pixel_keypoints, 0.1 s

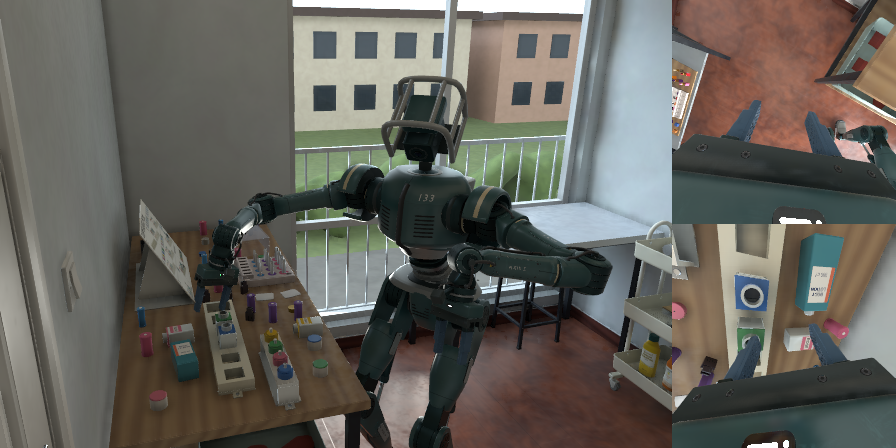R -352 230 1551, -26 94 22, -73 -4 -68, 68. L 249 282 1209, -13 99 9, -54 -15 83, 62. Base. Camera 853, 1 -95 -32

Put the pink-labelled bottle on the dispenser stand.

R375559508383621499351615518 L620611500 B500500500
